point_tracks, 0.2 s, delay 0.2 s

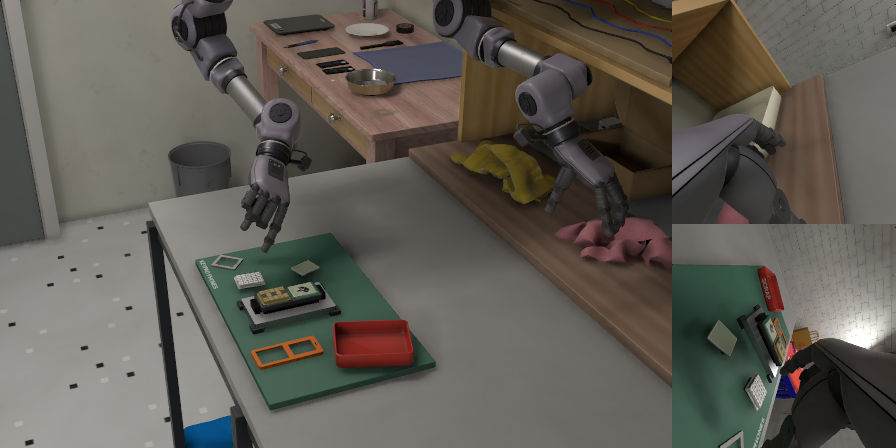R -149 17 1647, -49 86 12, 37 33 -87, 58, tips 15 -3 125, 25 97 127, 5 44 74, -11 40 66, -27 37 60. L 426 -11 1578, 0 88 47, -77 -29 57, 96, tips 15 12 123, 26 -105 124, 5 -106 125, -16 -106 122, -40 -102 103. Base. Camera 890, -1 -88 -48
0: (285.3, 174.9, 1.633)
1: (246.9, 225.0, 1.681)
2: (259.5, 239.7, 1.613)
3: (0.015, -0.003, 0.125)
4: (0.025, 0.097, 0.127)
5: (0.005, 0.044, 0.074)
6: (-0.011, 0.040, 0.066)
7: (-0.027, 0.037, 0.060)
10: (588.5, 153.3, 1.522)
11: (549.7, 207.3, 1.611)
12: (611.2, 226.7, 1.545)
13: (0.015, 0.012, 0.123)
14: (0.026, -0.105, 0.124)
15: (0.005, -0.106, 0.125)
16: (-0.016, -0.106, 0.122)
17: (-0.040, -0.102, 0.103)
base: (0.000, 0.000, 0.000)

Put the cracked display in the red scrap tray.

0: (285.1, 174.8, 1.633)
1: (245.7, 223.8, 1.687)
2: (260.4, 240.9, 1.608)
3: (0.015, -0.013, 0.123)
4: (0.026, 0.104, 0.125)
6: (-0.012, 0.040, 0.066)
